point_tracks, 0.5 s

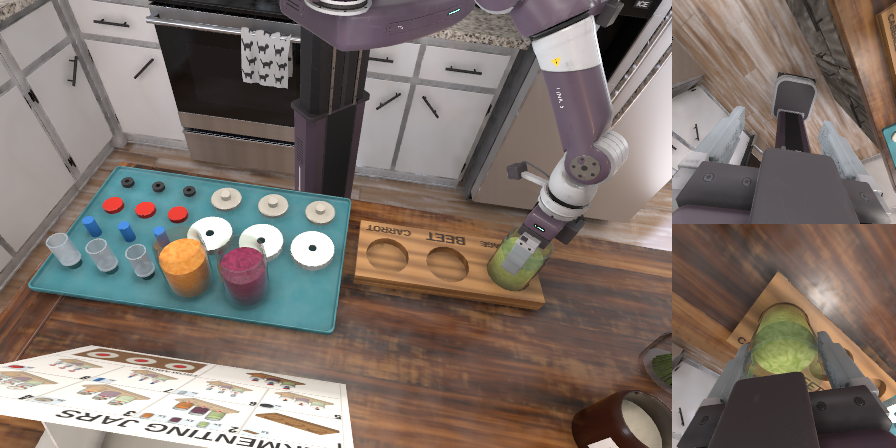R 345 52 703, -7 65 76, -72 50 -49, 81. L 466 -342 783, -8 64 76, -77 45 -45, 94. Base. Camera 641, 8 -64 -76
0: (555.9, 206.9, 0.612)
1: (535.2, 237.0, 0.728)
2: (509.0, 266.4, 0.678)
10: (597.9, -8.5, 0.691)
11: (548.2, 63.4, 0.757)
12: (576.1, 49.5, 0.809)
base: (0.000, 0.000, 0.000)

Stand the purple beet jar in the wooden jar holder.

0: (555.6, 206.6, 0.612)
1: (536.8, 235.5, 0.731)
2: (507.3, 268.4, 0.675)
10: (597.8, -8.6, 0.691)
11: (548.1, 63.3, 0.757)
12: (576.1, 49.4, 0.809)
